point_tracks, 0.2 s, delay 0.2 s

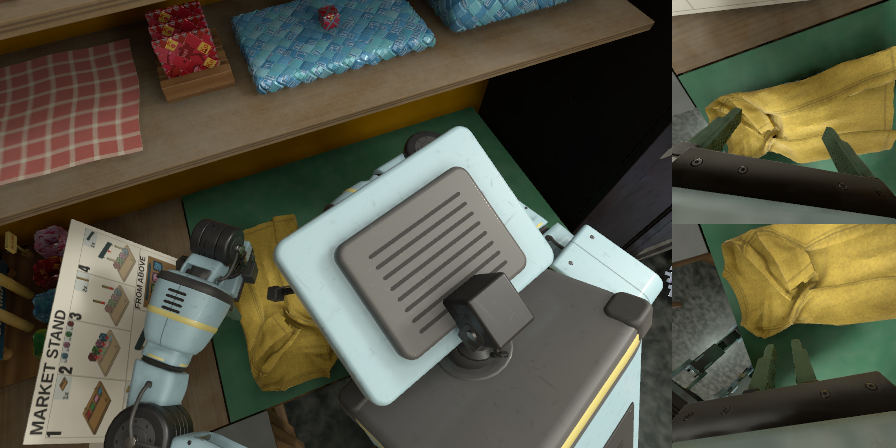R -30 188 873, -3 53 85, -35 -80 49, 22. L -198 139 896, 3 52 85, 17 -84 51, 110. Base. Camera 980, -4 -52 -86
0: (320.5, 290.2, 0.771)
1: (324.2, 322.2, 0.862)
2: (317.4, 304.1, 0.883)
10: (229.1, 263.5, 0.793)
11: (250.9, 260.9, 0.929)
12: (233.8, 317.0, 0.863)
base: (0.000, 0.000, 0.000)

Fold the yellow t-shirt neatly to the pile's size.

0: (320.6, 290.1, 0.771)
1: (324.2, 322.1, 0.863)
2: (317.4, 304.0, 0.883)
10: (233.7, 243.9, 0.817)
11: (261.3, 245.5, 0.950)
12: (229.4, 294.3, 0.891)
